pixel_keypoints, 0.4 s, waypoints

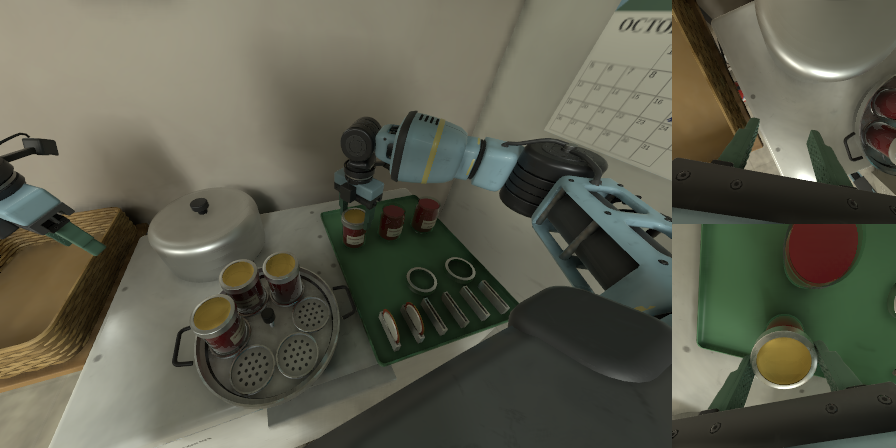R 50 -17 607, -1 73 68, 72 48 -51, 70. L -439 32 399, 4 61 79, 95 22 -22, 58. Base. Camera 496, 0 -74 -68

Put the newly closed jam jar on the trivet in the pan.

R508390277489462294523475327 L162451499 B500500500
